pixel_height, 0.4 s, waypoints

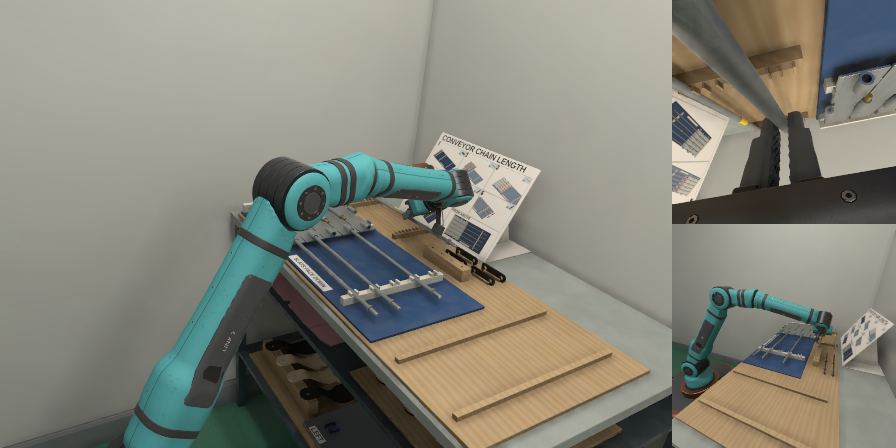R 256 611 1480, -38 65 66, -87 0 -50, 9. Camera 705, 3 40 91, 100 -7 0

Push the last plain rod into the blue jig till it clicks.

R420238099497499499491
